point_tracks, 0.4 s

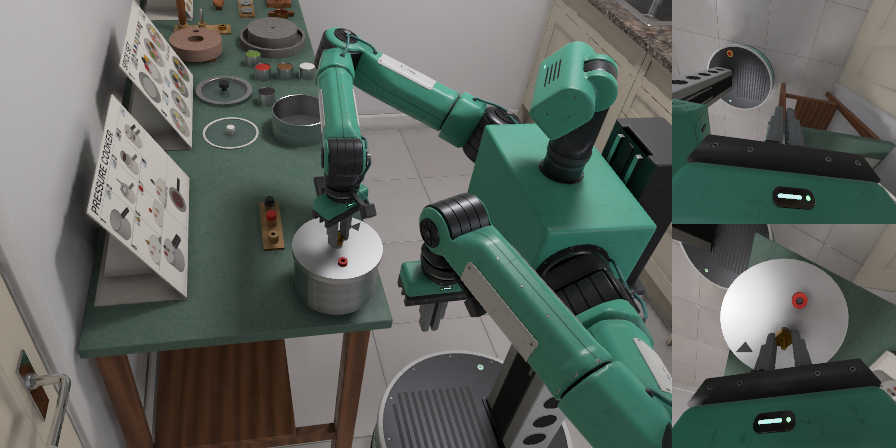R 5 28 1255, -5 73 68, -74 43 -52, 22. L 146 153 930, -5 73 68, -98 9 -17, 5. Camera 1874, 6 -74 -68
0: (340.5, 192.5, 1.173)
1: (344.7, 231.8, 1.266)
2: (329.9, 240.7, 1.244)
10: (441.6, 268.4, 0.849)
11: (420.8, 321.5, 0.928)
12: (435.8, 319.7, 0.932)

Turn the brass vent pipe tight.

0: (340.3, 192.3, 1.174)
1: (348.6, 229.3, 1.272)
2: (325.6, 242.8, 1.238)
10: (441.6, 268.4, 0.849)
11: (420.0, 321.7, 0.928)
12: (436.6, 319.7, 0.932)
